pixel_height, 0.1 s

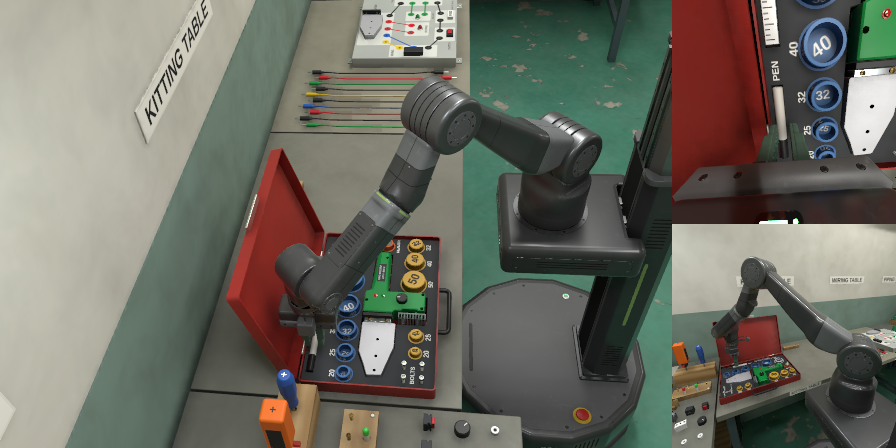R -147 1141 770, 0 100 0, 99 0 -13, 16. Base. Camera 1191, -7 72 69, 100 9 0

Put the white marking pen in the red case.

R313326091500500500511 B500500500
